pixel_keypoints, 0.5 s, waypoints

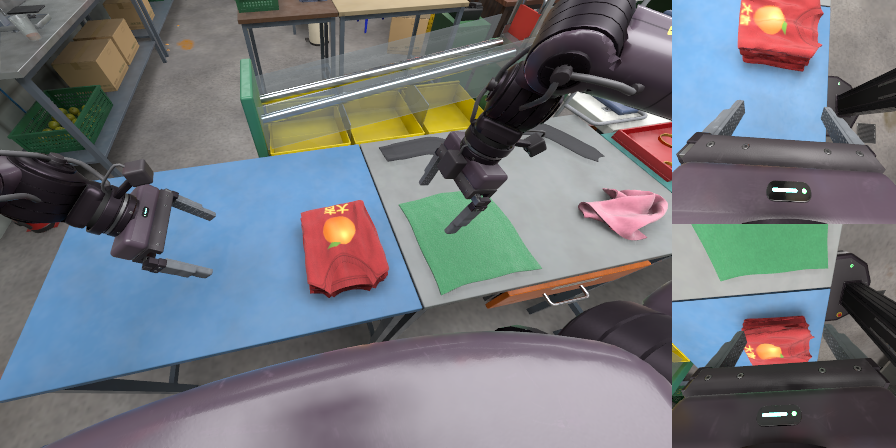R 198 -42 492, -20 58 79, 21 81 -54, 110. L -234 31 458, 56 35 75, 21 81 -54, 110. Base. Camera 607, 0 -56 -83

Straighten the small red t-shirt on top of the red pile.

done
